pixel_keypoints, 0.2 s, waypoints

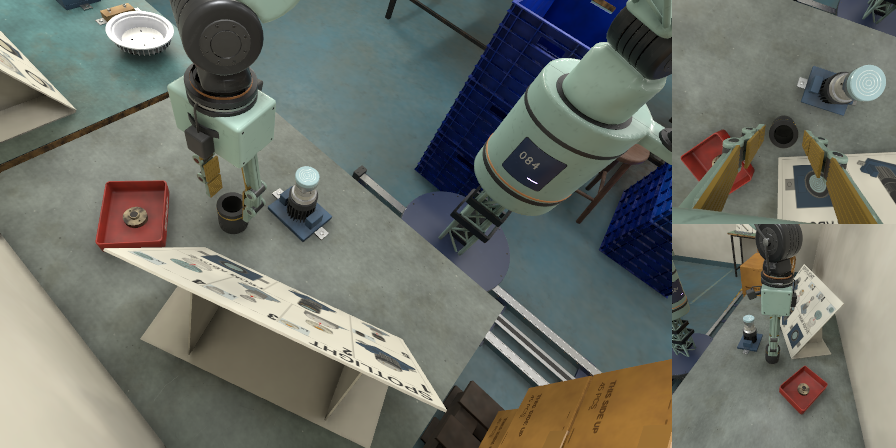R -194 -51 681, -19 50 84, 82 55 -14, 75. Base. Camera 678, 19 -51 -84

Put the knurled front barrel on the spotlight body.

R393410537 B500500500
